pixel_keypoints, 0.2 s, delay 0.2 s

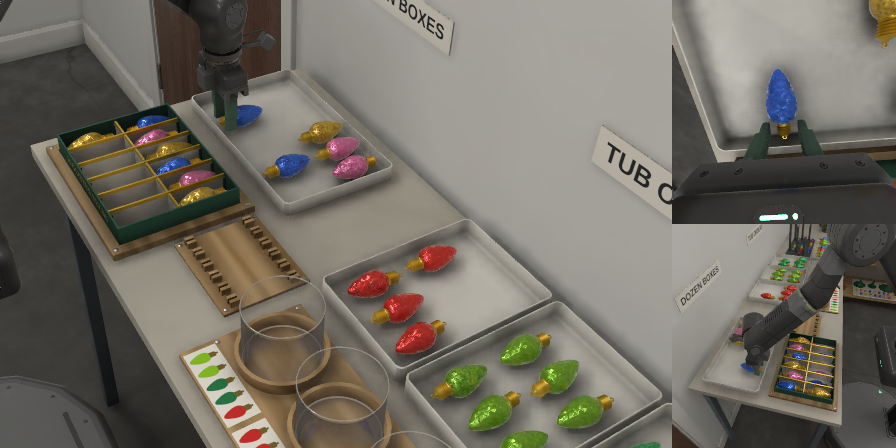R -209 -202 1636, -4 75 66, 53 57 -62, 38. Base. Camera 1722, 4 -75 -66

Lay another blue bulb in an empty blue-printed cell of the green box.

R386257500384333496394347504 B500500500
